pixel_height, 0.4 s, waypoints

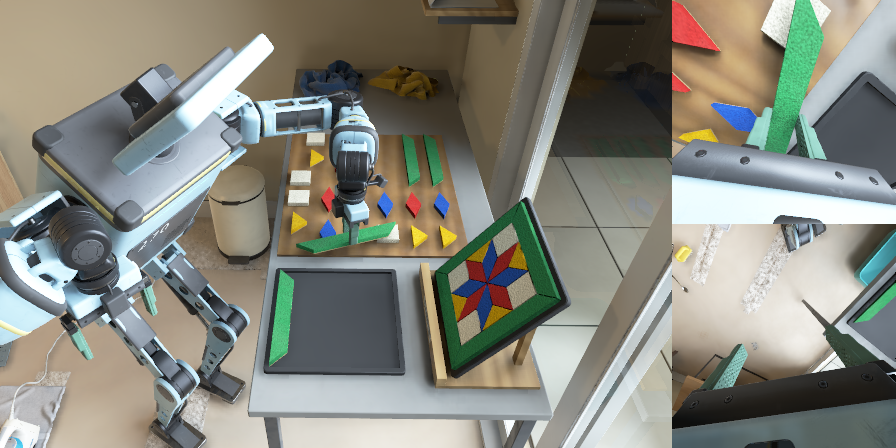R -358 736 561, 0 100 0, 67 0 74, 110. L 37 927 997, -1 100 1, 33 1 -94, 34. Base. Camera 988, 0 67 74, 100 0 0

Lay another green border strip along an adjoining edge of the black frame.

R118328251 L338260056500532500494 B500500500
